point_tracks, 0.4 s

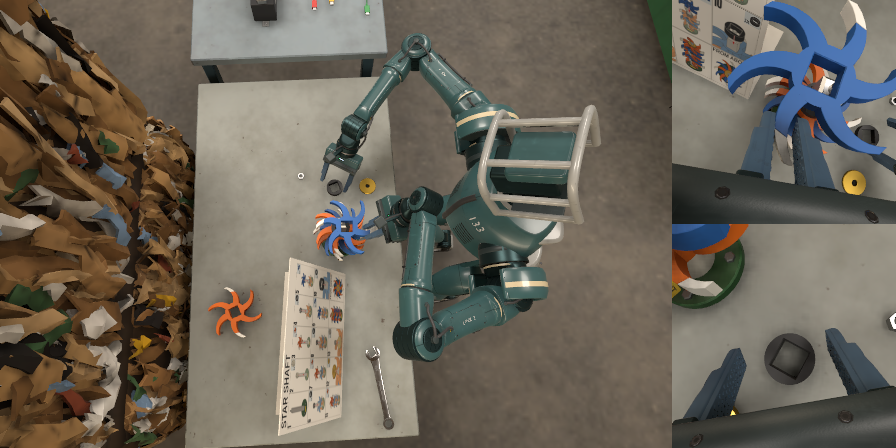R -4 -134 1354, -27 70 66, -89 -45 11, 73. L 88 19 1108, -56 33 76, -21 -94 25, 17. Base. Camera 1332, 1 -26 -97
0: (344.4, 151.4, 1.275)
1: (346.5, 187.8, 1.349)
2: (321.1, 175.4, 1.359)
10: (398.8, 214.9, 1.017)
11: (366.6, 223.7, 1.113)
12: (369.9, 237.0, 1.103)
base: (0.000, 0.000, 0.000)

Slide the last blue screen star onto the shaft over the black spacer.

0: (344.5, 151.4, 1.275)
1: (346.5, 187.9, 1.349)
2: (321.2, 175.4, 1.359)
10: (400.2, 205.7, 1.026)
11: (368.7, 219.0, 1.119)
12: (370.7, 226.1, 1.114)
